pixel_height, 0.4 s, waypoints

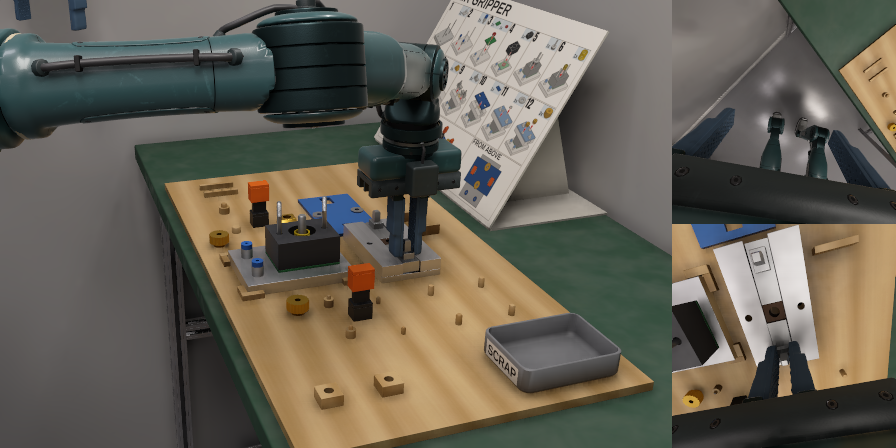R 89 437 946, 0 100 0, 94 0 34, 13. L -402 229 1250, 0 100 0, 82 0 -57, 110. Base. Camera 484, 1 40 92, 100 -1 0

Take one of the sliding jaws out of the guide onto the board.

R426214085500500500490 L049015255 B500500500
